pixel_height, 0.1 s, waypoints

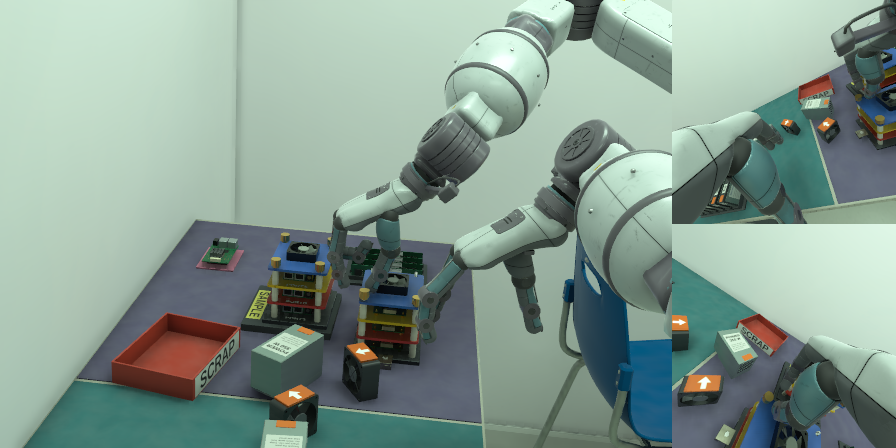R 67 573 1248, -5 100 -1, -99 -5 12, 9, tips 23 38 153, 23 80 155, 9 54 93. L 215 516 1007, 0 100 0, 99 0 15, 119, tips 22 14 152, 30 -130 154, 6 -130 154. Camera 695, 2 36 93, 100 -5 0

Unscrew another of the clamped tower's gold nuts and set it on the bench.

R364281123500499500501t497499500i500500500m500500499 L481323178
